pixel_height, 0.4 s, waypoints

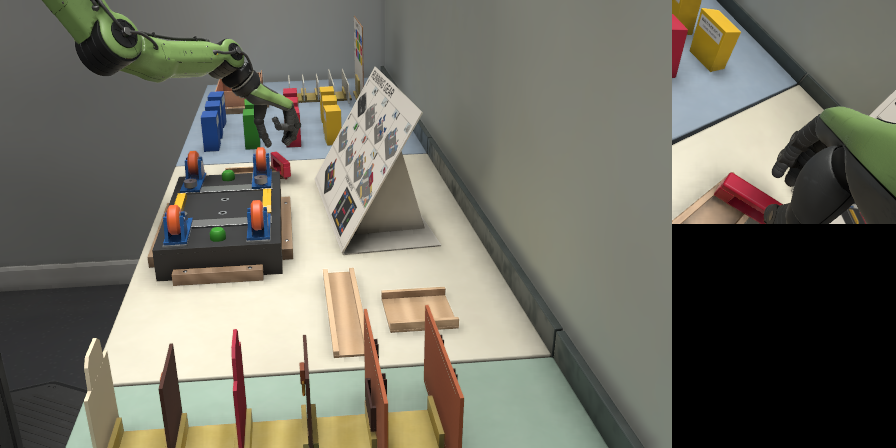R -146 475 1594, 3 100 -1, 93 -2 38, 26, tips 15 26 124, 24 67 126, 6 67 126, -10 40 66. Base. Camera 566, -1 39 92, 100 3 0

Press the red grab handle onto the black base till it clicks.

R279156050501498502501t500500500m500501500r500500500 B500500500
